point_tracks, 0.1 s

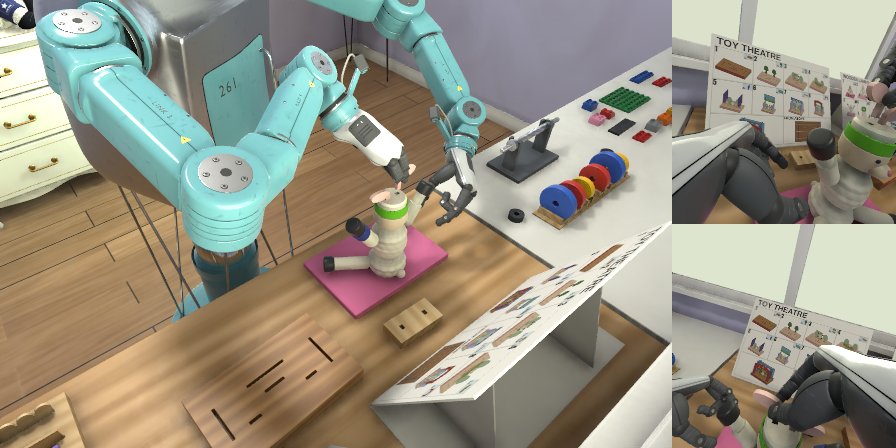R 107 -83 792, 42 48 77, 54 55 -64, 0, tips 15 39 124, 16 55 126, 7 45 63. L 185 -25 911, -68 73 7, -55 -57 62, 27, tips 15 -18 124, 15 -76 125, 7 -43 74. Base. Camera 1460, -2 -73 -68
0: (372.8, 129.2, 0.700)
1: (394.7, 171.0, 0.798)
2: (402.1, 176.7, 0.786)
3: (0.015, 0.039, 0.124)
4: (0.016, 0.055, 0.126)
5: (0.007, 0.045, 0.063)
10: (473.2, 164.7, 0.902)
11: (422.1, 203.8, 0.925)
12: (438.4, 217.1, 0.896)
13: (0.015, -0.018, 0.124)
14: (0.015, -0.076, 0.125)
15: (0.007, -0.043, 0.074)
base: (0.000, 0.000, 0.000)

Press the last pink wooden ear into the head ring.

0: (373.0, 130.2, 0.701)
1: (394.5, 172.0, 0.800)
2: (401.9, 177.7, 0.787)
3: (0.017, 0.053, 0.120)
4: (0.018, 0.040, 0.121)
10: (473.1, 164.7, 0.902)
11: (422.1, 203.8, 0.925)
12: (438.2, 217.1, 0.896)
